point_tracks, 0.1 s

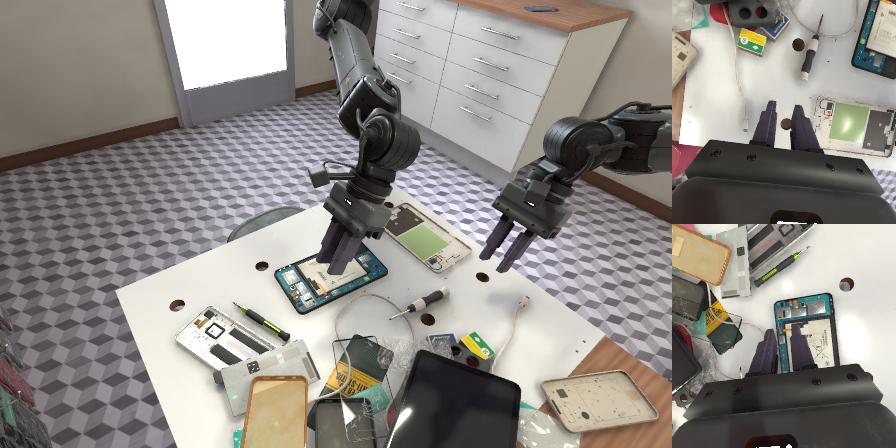R -7 61 609, -41 86 32, -57 -51 65, 22. L 265 58 622, -39 83 39, -60 -55 57, 23. Camera 520, 5 -75 -66
0: (362.3, 195.6, 0.571)
1: (337.9, 268.4, 0.595)
2: (323.3, 253.5, 0.622)
10: (538.9, 195.5, 0.575)
11: (484.3, 250.3, 0.634)
12: (506.5, 266.1, 0.609)

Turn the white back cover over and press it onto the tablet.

0: (359.4, 159.0, 0.587)
1: (345.8, 235.2, 0.597)
2: (329.6, 226.0, 0.627)
10: (526.6, 189.3, 0.592)
11: (475.1, 243.6, 0.650)
12: (495.4, 258.0, 0.626)
